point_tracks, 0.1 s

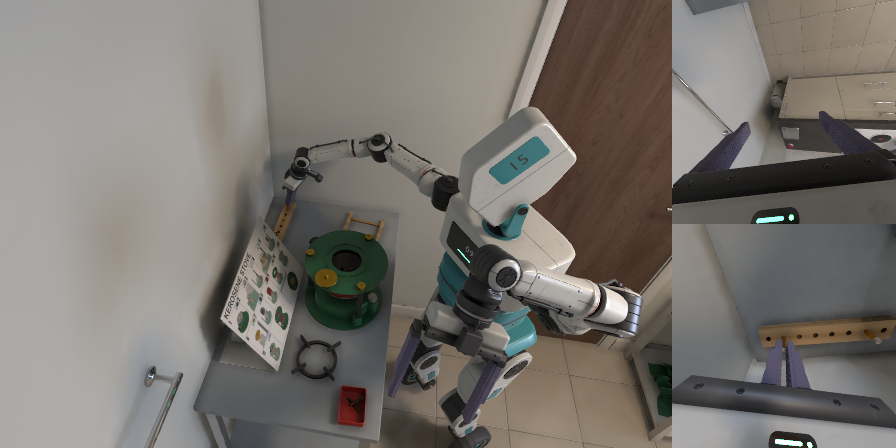R -193 -95 1939, -27 59 76, -44 63 -64, 8. L 163 303 805, -34 91 25, 94 34 5, 128. Base. Camera 1398, 4 -70 -71
0: (294.4, 181.1, 1.847)
1: (290.1, 198.1, 1.948)
2: (286.7, 202.1, 1.930)
10: (458.3, 340.7, 0.774)
11: (469.8, 413.3, 0.809)
12: (389.7, 385.9, 0.801)
base: (0.000, 0.000, 0.000)

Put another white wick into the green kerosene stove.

0: (294.1, 173.4, 1.820)
1: (289.4, 191.7, 1.917)
2: (286.9, 194.5, 1.905)
10: (458.5, 340.8, 0.774)
11: (470.0, 413.3, 0.808)
12: (389.8, 386.0, 0.801)
